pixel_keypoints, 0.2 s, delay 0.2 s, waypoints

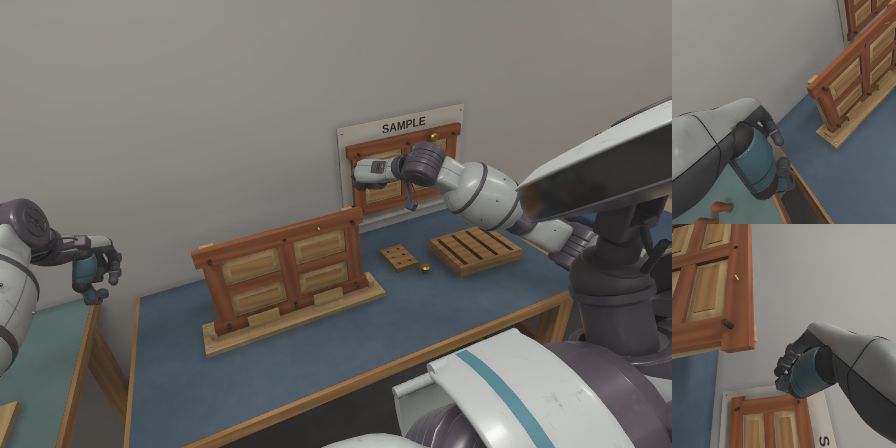R 94 -116 1130, 1 16 99, -96 -27 5, 0, tips 21 50 154, 34 69 155, 9 66 154. L -472 139 794, 8 86 50, 8 50 -86, 12, tips 24 -36 133, 26 -81 135, 9 -55 93. Base. Camera 1610, -9 -86 -50

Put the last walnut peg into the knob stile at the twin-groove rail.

R511457413507454424500453420t501503499i500497500m500499500 L250527500271604503276592496t500500500i499500500m500500500 B500500500
